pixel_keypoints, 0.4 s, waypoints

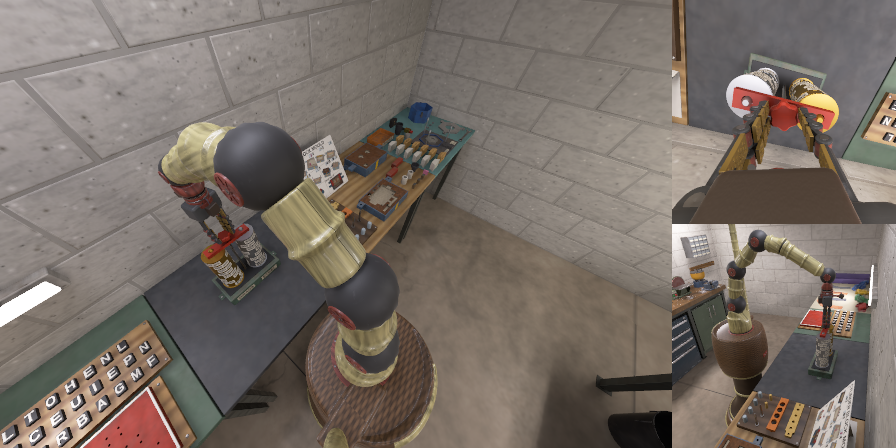R -398 34 784, 0 62 79, -40 72 -57, 42. Base. Camera 961, 0 -62 -79

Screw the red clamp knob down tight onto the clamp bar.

R371479502393501505379525496
